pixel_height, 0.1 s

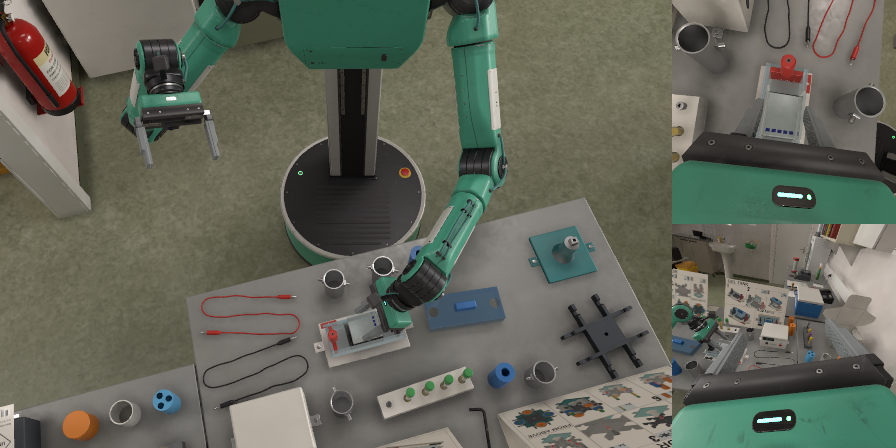R -303 888 572, 28 21 -94, -89 -32 -34, 110. L 37 1267 365, -56 80 -20, -25 6 97, 55. Camera 1361, -2 90 44, 100 2 0

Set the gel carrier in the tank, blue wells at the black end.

R182156474500500500500 L364324083508501501497
